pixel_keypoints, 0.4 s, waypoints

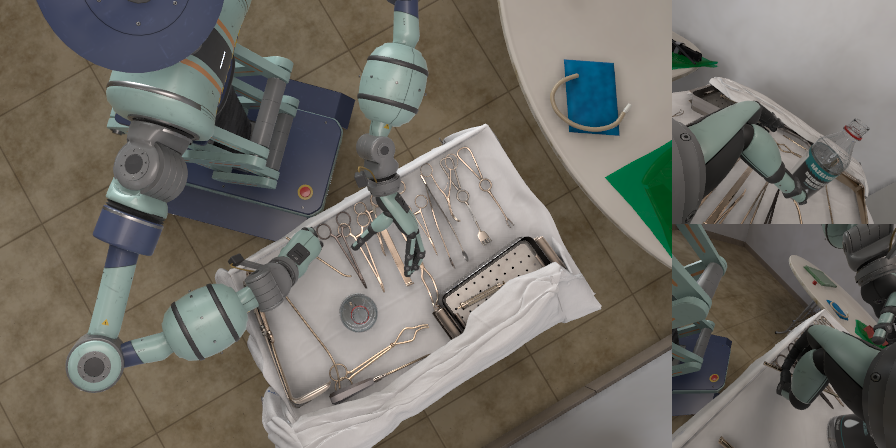R -74 49 1470, 0 8 100, 66 -75 6, 0, tips 17 40 105, 19 52 107, 7 45 65, -10 42 58. L 94 67 1360, -37 82 44, -90 -43 4, 96, tips 15 12 123, 21 -104 125, 4 -106 125, -12 -106 121. Camera 1525, 0 -8 -100

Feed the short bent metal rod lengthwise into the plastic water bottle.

R462529500461538500468528500t503515491i504485488m500499501r500500500 L571474501t500500500i500498499m500500500r500500500
